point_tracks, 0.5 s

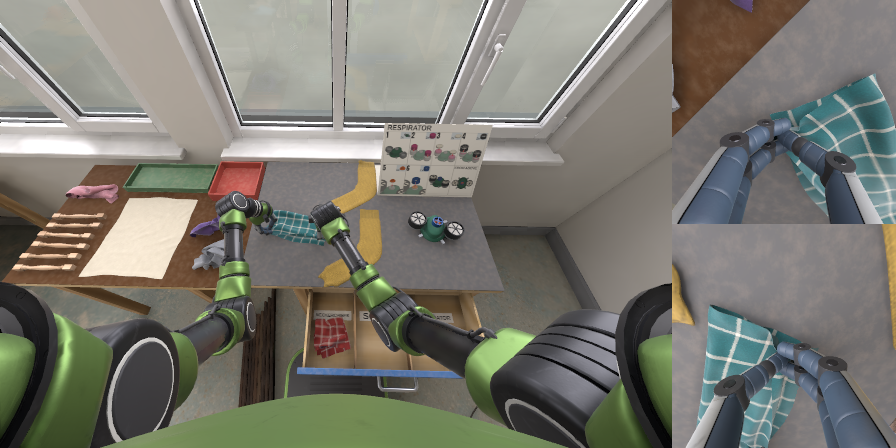R -59 42 945, -7 55 83, 21 82 -53, 0, tips 0 -4 146, 12 2 147, -12 1 147. L -271 23 957, 0 54 84, 72 -58 37, 0, tips 0 2 143, 12 -1 146, -12 2 145. Base. Head 0 57. Camera 1601, 0 -54 -84
0: (320.5, 216.2, 0.845)
1: (319.6, 231.5, 0.950)
2: (320.5, 235.8, 0.940)
3: (0.000, -0.004, 0.146)
4: (0.012, 0.002, 0.147)
5: (-0.012, 0.001, 0.147)
10: (259.4, 211.4, 0.856)
11: (269.4, 227.2, 0.961)
12: (265.3, 230.2, 0.954)
13: (0.000, 0.002, 0.143)
14: (0.012, -0.001, 0.146)
15: (-0.012, 0.002, 0.145)
base: (0.000, 0.000, 0.000)
head: (0.002, 0.999)

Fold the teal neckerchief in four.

0: (319.7, 216.8, 0.844)
1: (318.8, 232.1, 0.949)
2: (319.9, 236.4, 0.938)
3: (0.000, 0.023, 0.129)
4: (0.012, -0.020, 0.135)
5: (-0.012, -0.020, 0.134)
10: (256.4, 222.1, 0.831)
11: (266.8, 237.0, 0.937)
12: (263.1, 240.6, 0.928)
13: (0.000, -0.019, 0.130)
14: (0.012, 0.017, 0.136)
15: (-0.012, 0.019, 0.135)
